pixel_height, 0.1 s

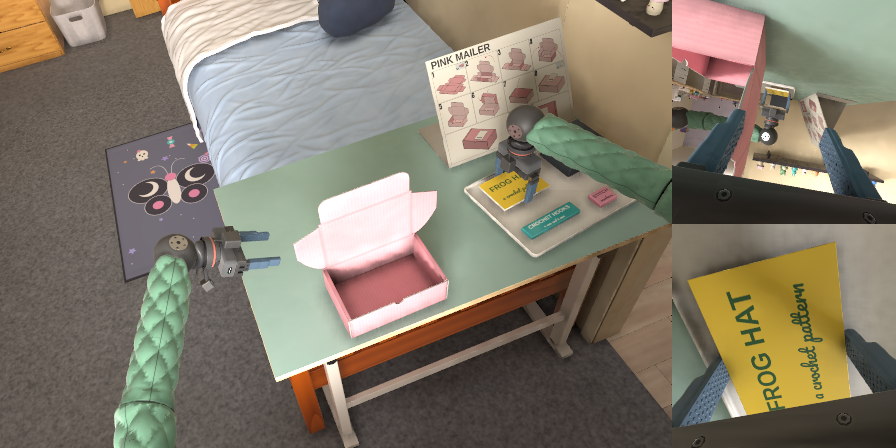R 359 1100 1052, 0 100 0, 49 0 -87, 104. L -251 975 788, 84 43 35, -38 0 92, 70. Base. Camera 1129, -8 75 65, 99 10 0

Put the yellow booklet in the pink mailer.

R514178052500500500492 L268248155 B500500500
